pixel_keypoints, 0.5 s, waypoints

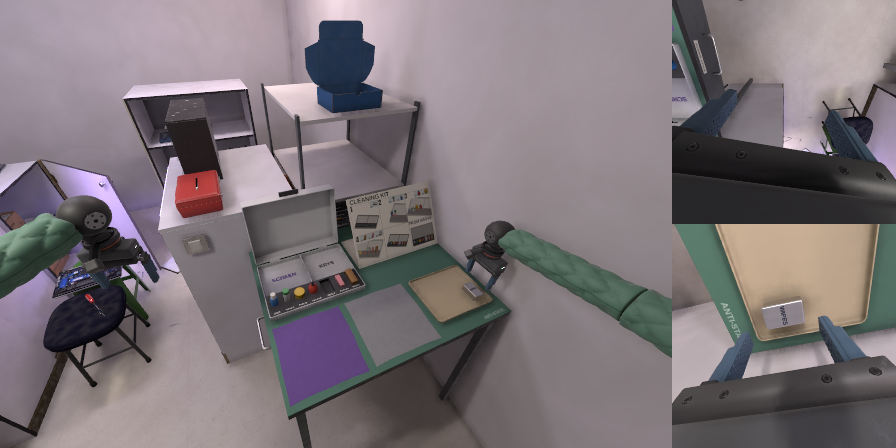R 526 198 987, -1 79 61, -40 -56 72, 82. L -542 148 704, 0 80 61, -98 10 -14, 110. Base. Head -10 37. Camera 853, 0 -79 -61

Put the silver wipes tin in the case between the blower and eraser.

R646562541646610539626580537 L271531500268587500321577500 B500500500
